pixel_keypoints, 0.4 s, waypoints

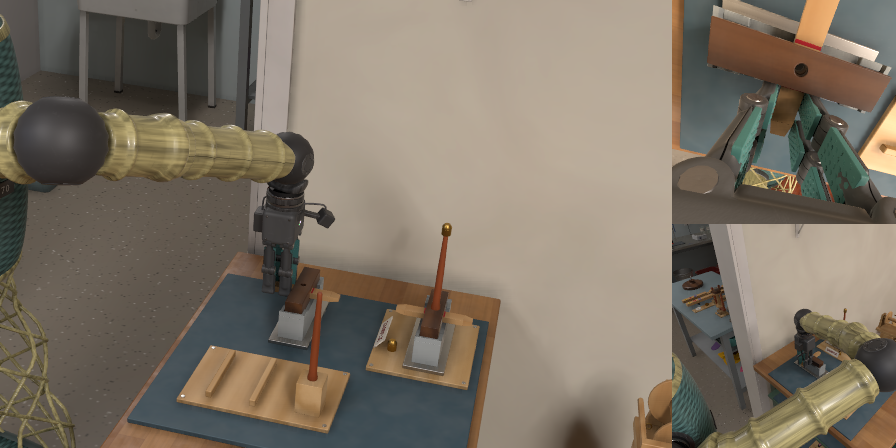R -98 98 1787, -8 90 44, -21 41 -89, 23. Camera 959, 8 -90 -43

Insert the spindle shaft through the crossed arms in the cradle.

R447486498447568501439590495
